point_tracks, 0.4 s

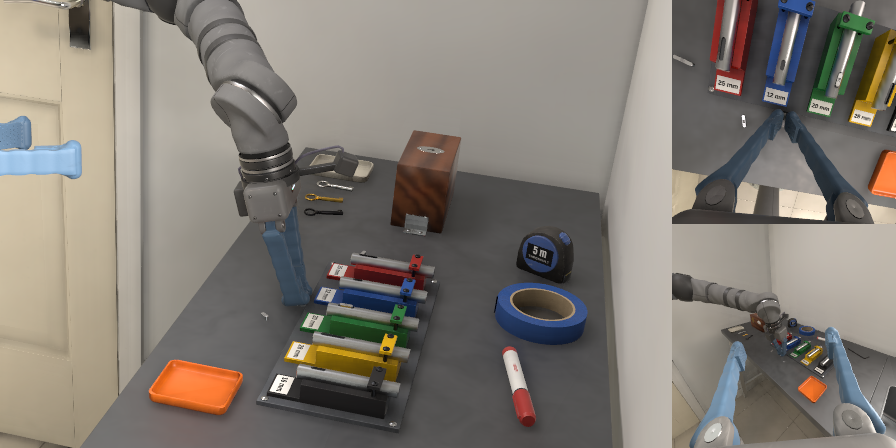R -283 -75 949, 82 -11 56, 57 25 -78, 124. L -50 85 1232, 18 91 38, -14 41 -90, 4. Camera 620, 8 -90 -42
0: (-90.2, 154.4, 0.881)
1: (17.7, 132.2, 1.005)
2: (68.9, 159.6, 0.893)
10: (275.7, 203.7, 1.186)
11: (293.5, 295.7, 1.221)
12: (296.9, 286.7, 1.243)

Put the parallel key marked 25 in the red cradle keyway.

0: (-90.2, 154.4, 0.881)
1: (17.7, 132.2, 1.005)
2: (68.9, 159.7, 0.893)
10: (274.6, 214.5, 1.195)
11: (292.5, 305.7, 1.230)
12: (296.0, 296.5, 1.252)
